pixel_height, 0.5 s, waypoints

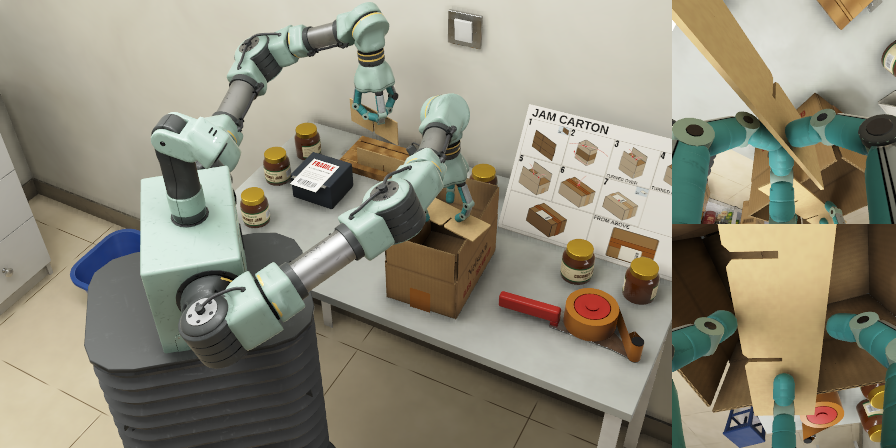R 151 1171 1376, 3 100 -3, 96 -2 28, 64, tips 0 -46 147, 37 22 147, -27 16 146. L 20 1116 1646, 7 99 -10, 74 2 68, 0, tips 0 10 132, 5 -5 132, -5 -5 131. Base. Camera 1380, -5 65 75, 100 7 0

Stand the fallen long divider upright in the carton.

R446207216500500500521t500496500i506503500m483509501 L378120264500500500516t500481484i478515475m522515475 B500500500
